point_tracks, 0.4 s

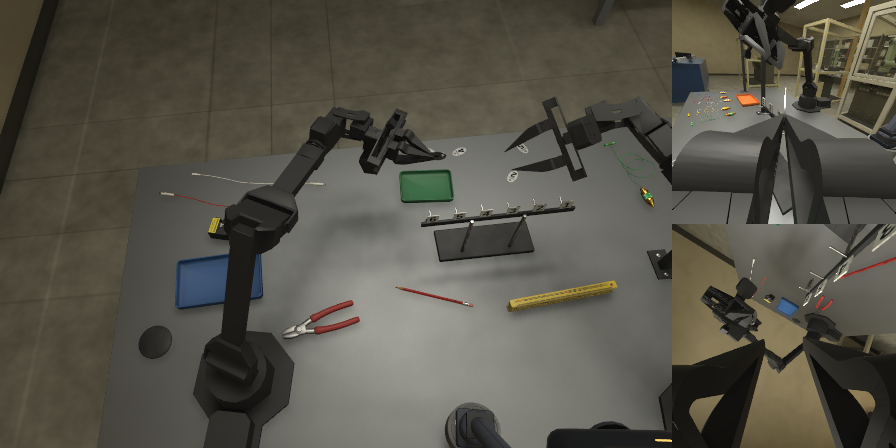R 330 -121 940, -84 33 43, 37 93 1, 34. L 184 -134 1017, 90 39 -21, -44 79 -43, 0. Camera 1094, -7 -48 -87
0: (581.5, 131.1, 0.889)
1: (508.1, 143.7, 0.940)
2: (518.8, 171.1, 0.941)
10: (372.5, 134.7, 1.042)
11: (425.3, 159.8, 1.013)
12: (429.0, 152.4, 1.021)

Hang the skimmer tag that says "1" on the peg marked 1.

0: (567.3, 137.5, 0.883)
1: (493.9, 150.6, 0.926)
2: (504.8, 174.5, 0.948)
10: (395.9, 146.4, 1.010)
11: (447.5, 177.7, 0.975)
12: (452.0, 171.1, 0.985)
